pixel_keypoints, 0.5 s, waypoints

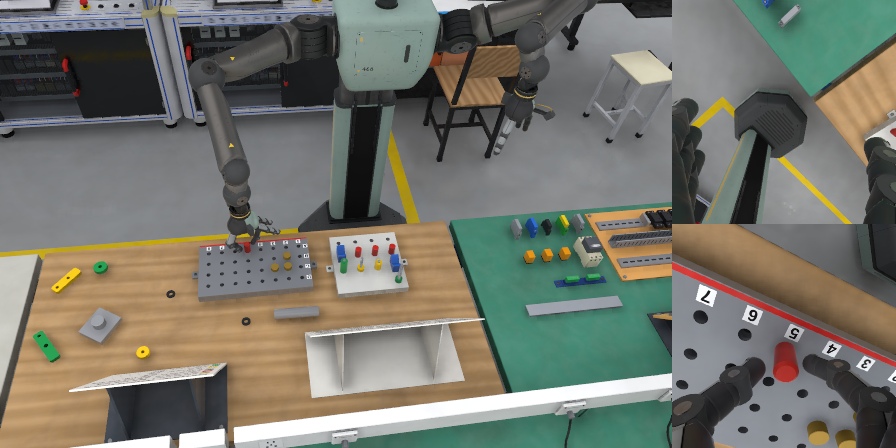R -277 63 1650, -2 64 77, 80 -46 40, 29, tips 0 -24 144, 23 102 129, 0 23 146, -23 102 130. L 511 -260 1579, -4 64 77, -59 61 -53, 126, tips 0 76 145, 23 -74 147, 0 -74 147, -23 -74 147. Base. Camera 1379, 4 -64 -77

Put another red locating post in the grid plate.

R428477481423522480440509483t500499500i500500500m500500500r500502498 L683319500660386500680349500 B500500500
